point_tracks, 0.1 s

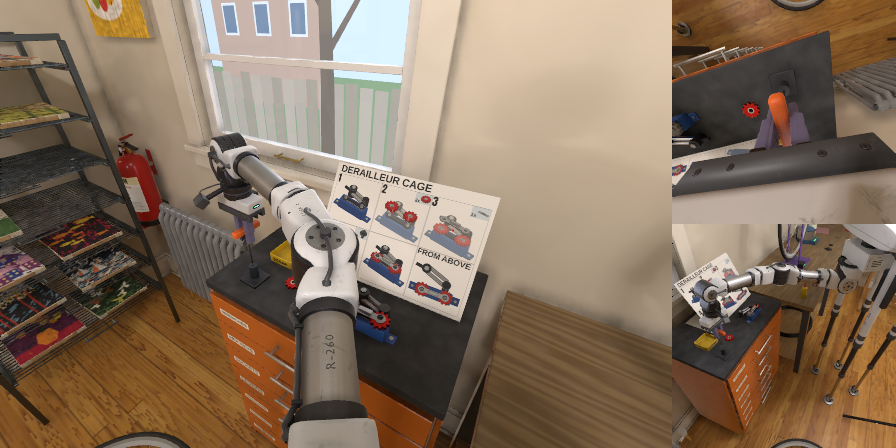R -224 32 774, 0 83 55, -82 -32 48, 15. Base. Head -8 33. Camera 594, 0 -84 -55
0: (237.5, 193.1, 0.708)
1: (250.6, 238.0, 0.766)
2: (241.1, 233.3, 0.782)
base: (0.000, 0.000, 0.000)
head: (-0.138, 0.577)

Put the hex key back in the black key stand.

0: (238.1, 196.9, 0.712)
1: (249.0, 240.1, 0.773)
2: (243.6, 237.4, 0.783)
